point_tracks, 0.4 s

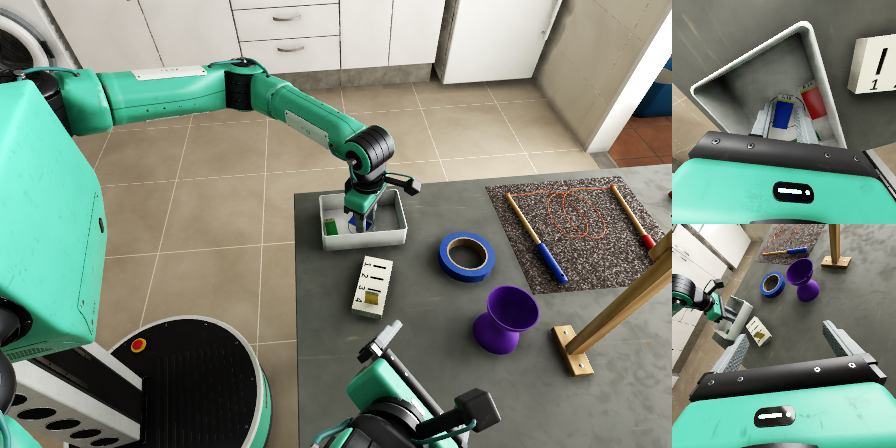R 110 176 480, 44 -13 89, 65 73 -21, 110. L 66 -6 884, 3 62 78, -52 68 -52, 33. Camera 1507, -3 -63 -78
0: (395.5, 426.2, 0.373)
1: (388.7, 325.9, 0.493)
2: (463.7, 411.9, 0.466)
10: (366.4, 182.8, 0.791)
11: (358.7, 228.3, 0.871)
12: (370.0, 212.6, 0.898)

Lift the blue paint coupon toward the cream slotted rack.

0: (391.8, 407.0, 0.387)
1: (383.5, 315.4, 0.509)
2: (457.9, 396.4, 0.481)
10: (365.7, 184.4, 0.795)
11: (360.0, 226.5, 0.880)
12: (367.5, 216.6, 0.897)
